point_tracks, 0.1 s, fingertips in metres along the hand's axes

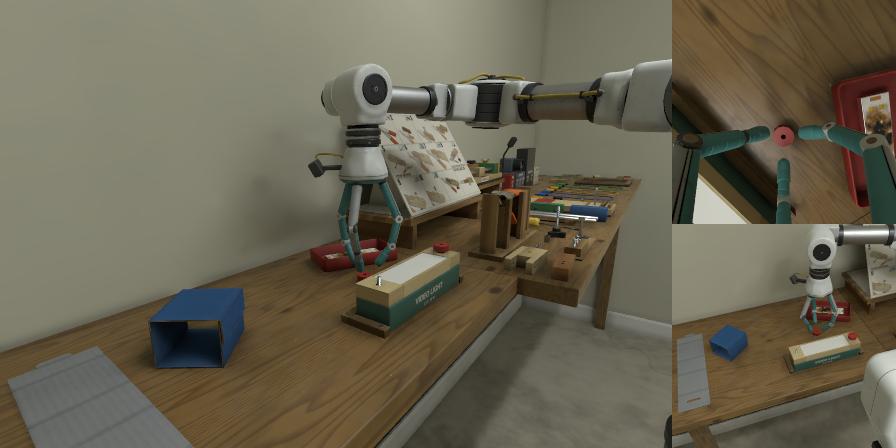R 51 67 667, 3 97 23, 36 -22 91, 38, tips 0 -25 199, 22 13 199, -22 12 200. Camera 256, -3 -97 -22
0: (362.6, 194.2, 0.640)
1: (358.6, 265.0, 0.641)
2: (367.8, 255.1, 0.693)
3 thumb: (0.000, -0.025, 0.199)
4 index: (0.022, 0.013, 0.199)
5 middle: (-0.022, 0.012, 0.200)

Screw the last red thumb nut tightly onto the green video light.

0: (362.9, 206.1, 0.644)
1: (359.9, 275.5, 0.650)
2: (367.3, 266.7, 0.693)
3 thumb: (0.000, -0.023, 0.198)
4 index: (0.019, 0.011, 0.198)
5 middle: (-0.019, 0.010, 0.199)
